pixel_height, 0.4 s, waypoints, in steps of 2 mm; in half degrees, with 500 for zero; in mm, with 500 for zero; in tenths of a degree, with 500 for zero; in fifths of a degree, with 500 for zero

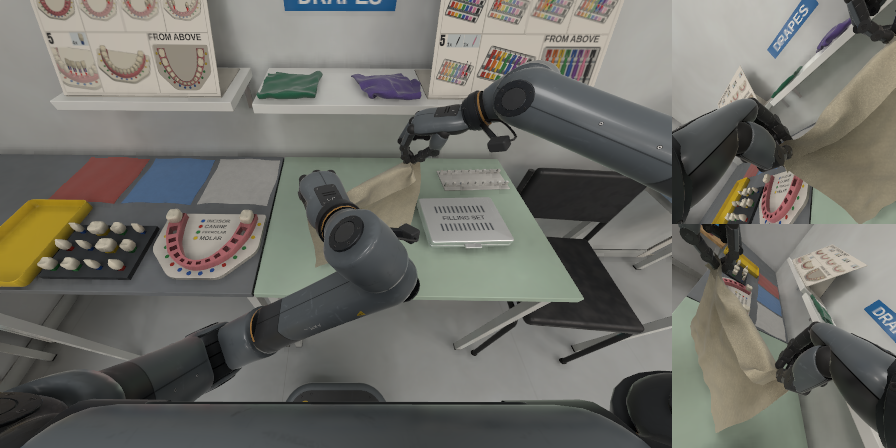R 172 343 454, -11 98 17, -89 -17 42, 0, tips 17 43 121, 24 57 124, 6 55 123, -14 43 57. L -31 351 319, -26 87 42, 27 48 -83, 0, tips 17 -42 121, 24 -58 124, 6 -57 123, -14 -43 57. Base. Head 0 52. Camera 1421, 0 79 61, 100 0 0

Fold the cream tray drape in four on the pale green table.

R412157539t501510496i499493498m500496498r500500500 L319204535t501490496i499507497m500505497r500501501 B500500500
